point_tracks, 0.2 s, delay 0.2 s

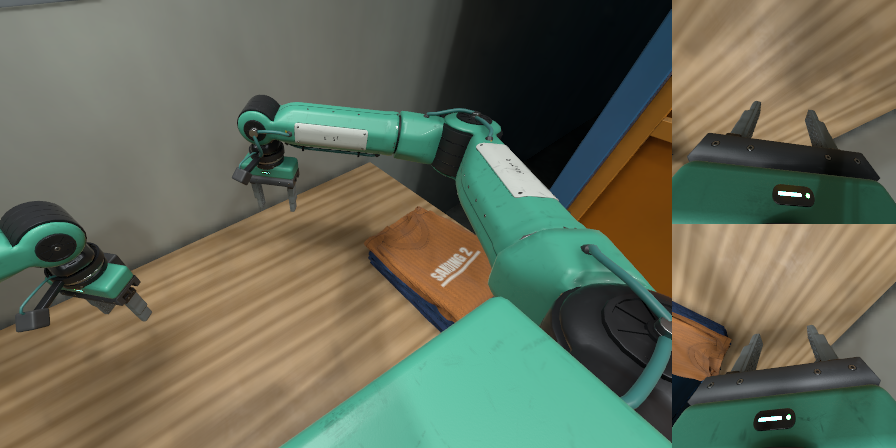R -139 -49 697, 0 69 72, -98 -14 13, 67. L -387 158 542, 0 70 72, -98 -13 13, 67. Base. Head -32 46. Camera 1519, 0 -70 -72
0: (267.9, 159.4, 0.611)
1: (293.9, 204.7, 0.692)
2: (258.8, 200.1, 0.703)
10: (84.3, 271.1, 0.456)
11: (103.4, 305.0, 0.547)
12: (145.6, 312.9, 0.536)
base: (0.000, 0.000, 0.000)
head: (-0.551, 0.798)

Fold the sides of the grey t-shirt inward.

0: (268.0, 159.1, 0.610)
1: (294.0, 204.5, 0.691)
2: (258.8, 199.8, 0.702)
10: (84.2, 271.3, 0.455)
11: (103.3, 305.2, 0.547)
12: (145.4, 313.1, 0.536)
base: (-0.015, 0.056, 0.158)
head: (-0.552, 0.798)
